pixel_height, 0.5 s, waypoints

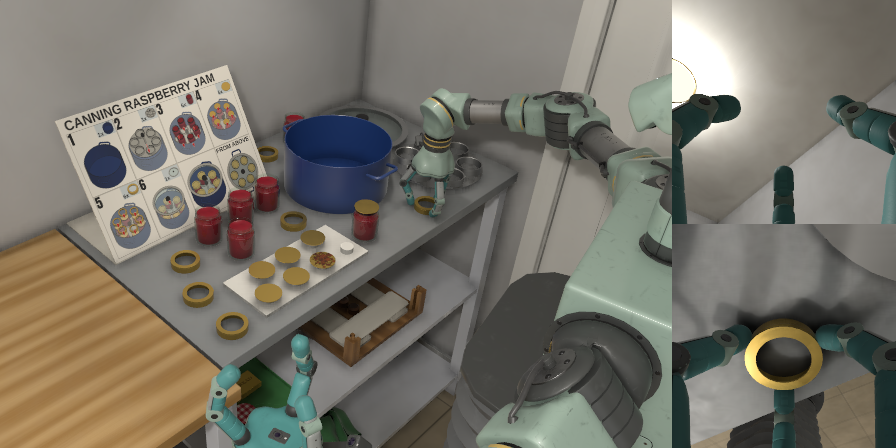R 265 911 1369, 0 100 0, 97 0 -25, 56, tips 0 -36 146, 31 18 147, -31 18 146. L -26 531 478, 0 -100 0, 43 0 90, 73, tips 0 45 147, 39 -22 146, -38 -23 146. Base. Camera 926, 3 58 81, 100 -6 0

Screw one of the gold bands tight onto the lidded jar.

R427196031500500500482t500519494i476487490m523487490 L278376395500500500501t500500500i500500500m500500500
